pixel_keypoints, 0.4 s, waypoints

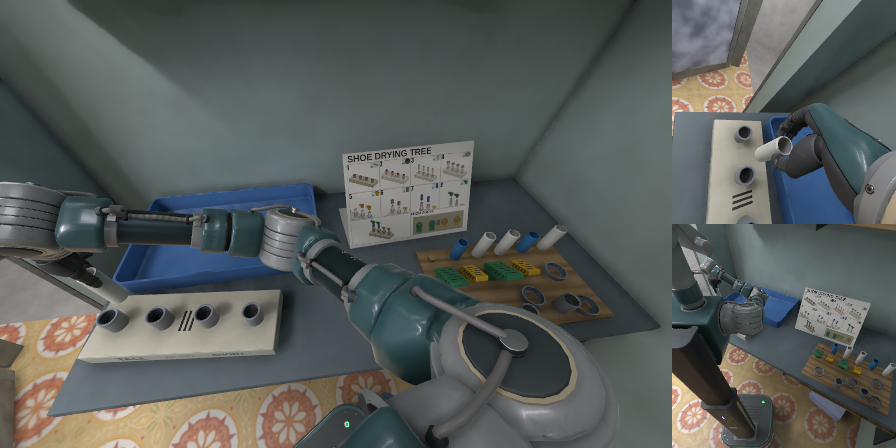R -461 98 450, -1 67 74, -86 -38 34, 24, tips 15 25 124, 24 64 125, 6 65 125, -10 43 56, -22 42 51. Base. Head -37 48. Camera 1475, 0 -67 -75

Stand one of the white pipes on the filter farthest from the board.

R154552512224611517217600505t501512497i499495498m500494498r500500500l501499501
